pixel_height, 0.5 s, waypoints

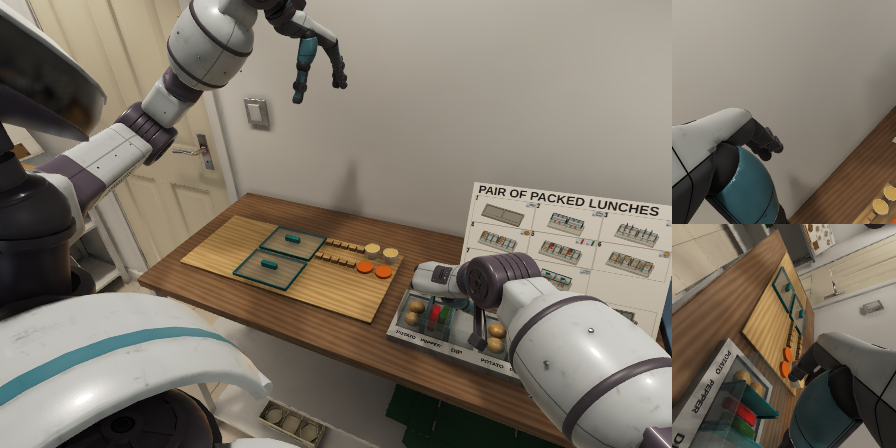R 195 601 578, 31 83 47, -81 -3 59, 83, tips 22 -13 152, 22 126 154, 8 55 93. L -50 228 889, 0 100 0, -66 0 -75, 119, tips 22 14 152, 30 -130 154, 6 -130 154. Base. Camera 716, -3 57 82, 100 6 0

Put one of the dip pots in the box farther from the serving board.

R431282121491555511490t500508502i500494501m500500500 L319087488 B500500500
